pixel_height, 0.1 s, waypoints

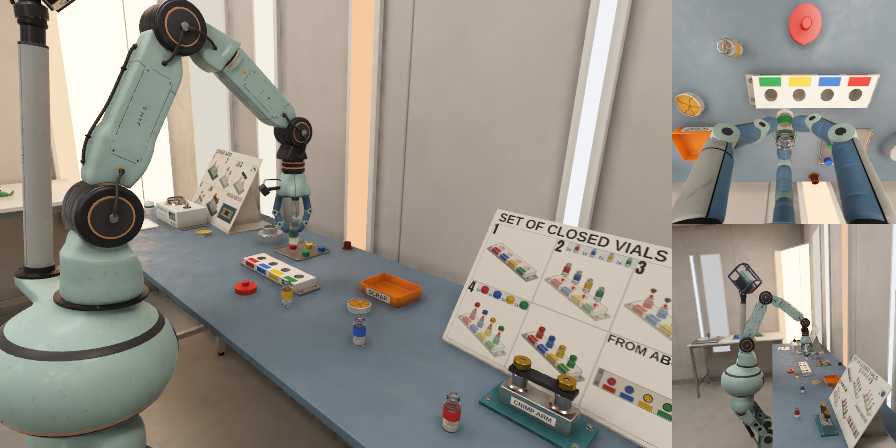R -106 336 1113, 0 100 0, -22 0 98, 21, tips 0 -17 146, 16 9 146, -16 10 146. Base. Camera 491, 0 28 96, 100 -2 0

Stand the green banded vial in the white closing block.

R298238133499499500485t500512494i485492492m517492491 B500500500
